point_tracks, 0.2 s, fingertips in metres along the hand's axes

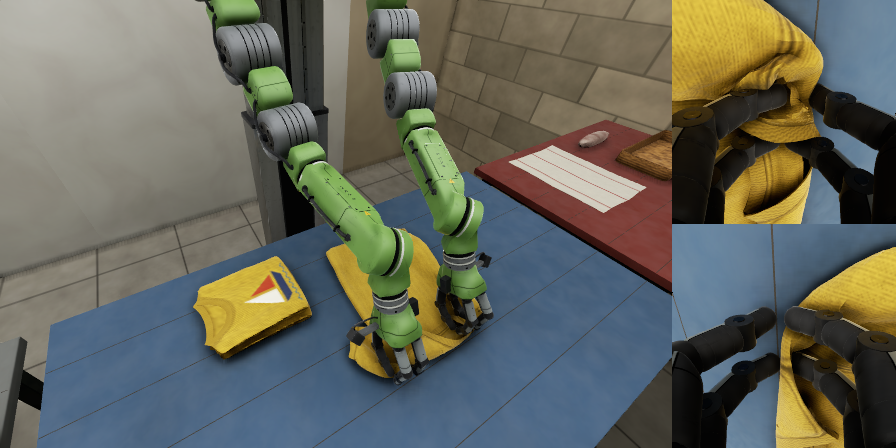R 123 274 571, 18 92 35, -47 -23 85, 4, tips 18 -12 145, 18 8 144, -18 10 145, -18 -10 145. L 274 216 656, 18 92 35, 48 23 -85, 10, tips 18 21 145, 18 -5 143, -18 -10 145, -18 8 145. Base. Camera 612, 2 -74 -67
0: (392.4, 316.6, 0.529)
1: (404.0, 372.0, 0.561)
2: (395.6, 363.7, 0.581)
3 thumb: (0.018, -0.012, 0.145)
4 index: (0.018, 0.008, 0.144)
5 middle: (-0.018, 0.010, 0.145)
6 ring: (-0.018, -0.010, 0.145)
10: (458.9, 275.0, 0.614)
11: (466.9, 325.9, 0.643)
12: (455.5, 318.9, 0.669)
13 thumb: (0.018, 0.021, 0.145)
14 index: (0.018, -0.005, 0.143)
15 middle: (-0.018, -0.010, 0.145)
16 ring: (-0.018, 0.008, 0.145)
base: (0.000, 0.000, 0.000)

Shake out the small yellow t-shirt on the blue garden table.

0: (392.4, 316.6, 0.529)
1: (409.8, 377.6, 0.547)
2: (390.5, 358.7, 0.595)
3 thumb: (0.018, -0.026, 0.147)
4 index: (0.018, 0.026, 0.147)
5 middle: (-0.018, 0.029, 0.146)
6 ring: (-0.018, -0.029, 0.146)
10: (458.9, 275.0, 0.613)
11: (473.3, 329.9, 0.630)
12: (449.8, 315.4, 0.682)
13 thumb: (0.019, 0.026, 0.147)
14 index: (0.018, -0.031, 0.147)
15 middle: (-0.018, -0.027, 0.146)
16 ring: (-0.018, 0.026, 0.146)
